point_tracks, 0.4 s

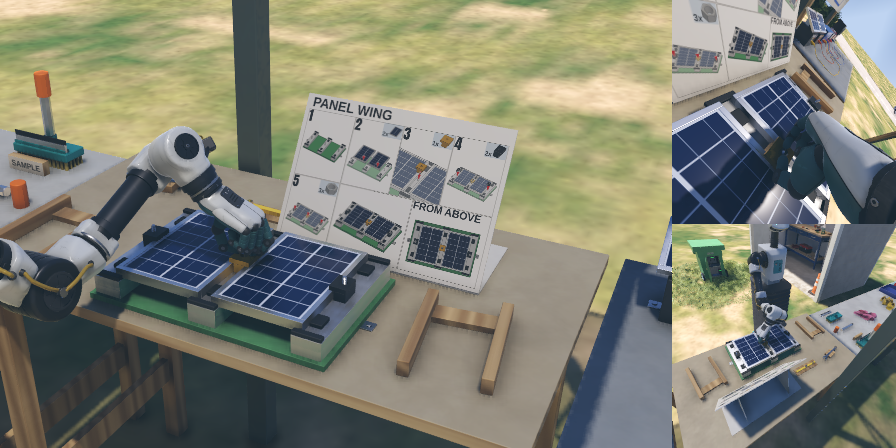R -161 58 1467, -2 89 46, 98 11 -15, 5, tips 18 33 105, 18 61 108, 7 44 66, -9 40 58, -22 39 53. Base. Camera 811, 2 -88 -47
0: (241.1, 194.1, 1.411)
1: (236.3, 255.3, 1.469)
2: (249.8, 256.9, 1.465)
3: (0.018, 0.033, 0.105)
4: (0.018, 0.061, 0.108)
5: (0.007, 0.044, 0.066)
6: (-0.009, 0.040, 0.058)
7: (-0.022, 0.039, 0.053)
base: (0.000, 0.000, 0.000)

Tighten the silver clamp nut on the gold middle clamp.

0: (241.6, 192.9, 1.411)
1: (235.8, 256.8, 1.459)
2: (251.3, 253.4, 1.471)
3: (0.018, 0.030, 0.106)
4: (0.017, 0.065, 0.108)
5: (0.007, 0.044, 0.072)
6: (-0.009, 0.039, 0.062)
7: (-0.021, 0.040, 0.057)
